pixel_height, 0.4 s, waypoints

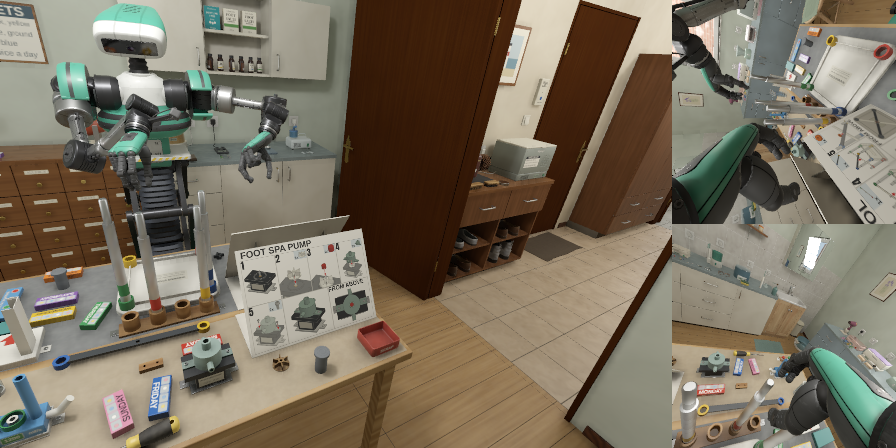R -485 340 849, 17 97 -18, -7 -17 -98, 46, tips 14 17 125, 24 78 126, 6 77 125, -10 40 66, -22 39 59. L -212 359 1030, 33 82 -47, 89 -11 44, 42, tips 15 -18 124, 24 -75 125, 6 -76 125, -10 -40 66, -21 -39 60. Base. Camera 772, 4 44 90, 100 -8 0

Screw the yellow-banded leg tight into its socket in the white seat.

R172190413499450510501t500500500i500500500m500500500r500500500l500500500 L259176413500500500499t500499500i500500500r500500500l500500500 B500500500
